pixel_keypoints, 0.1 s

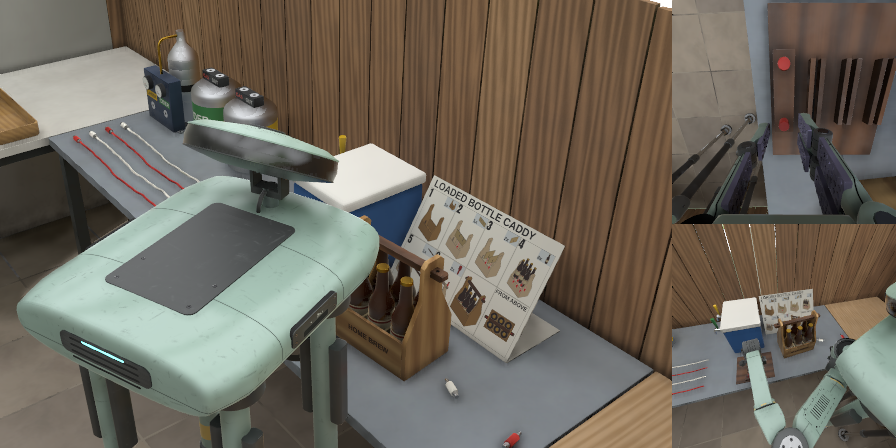R -176 158 1992, 0 85 52, 82 -30 49, 36. Base. Camera 1261, 0 -85 -53

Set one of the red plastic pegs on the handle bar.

R425540504418607504437596504 B500500500
